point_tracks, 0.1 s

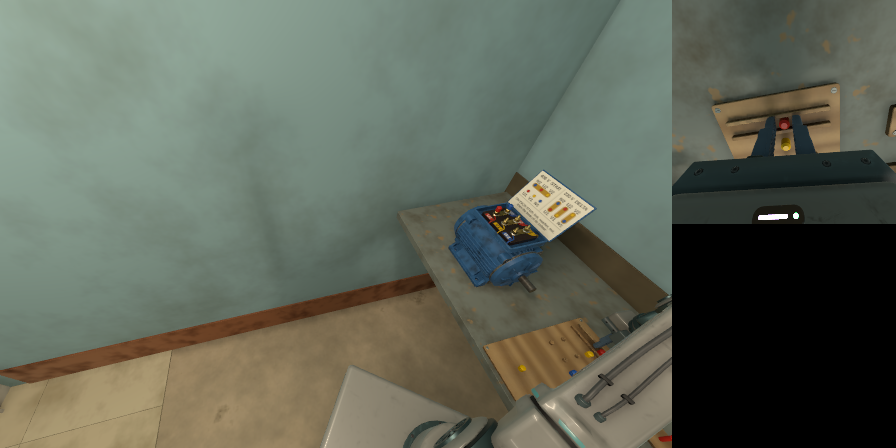R 709 334 689, -1 68 73, 15 72 -68, 21. Base. Camera 750, 0 -69 -73
0: (643.7, 332.6, 0.602)
1: (597.8, 341.9, 0.703)
2: (611.0, 358.2, 0.675)
base: (0.000, 0.000, 0.000)

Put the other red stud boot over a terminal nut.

0: (642.9, 332.3, 0.603)
1: (600.7, 346.0, 0.697)
2: (607.2, 354.0, 0.683)
